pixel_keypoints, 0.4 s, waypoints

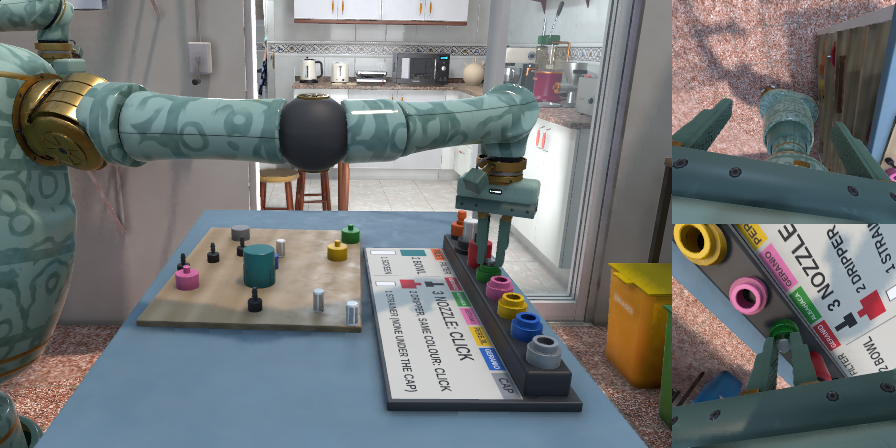R 234 49 871, -2 95 31, -91 -14 39, 16. L -573 -221 1210, -1 96 29, 95 11 -30, 110. Base. Camera 384, 1 -96 -30

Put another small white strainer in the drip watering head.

R661432500669551498637543503 L221253500 B500500500
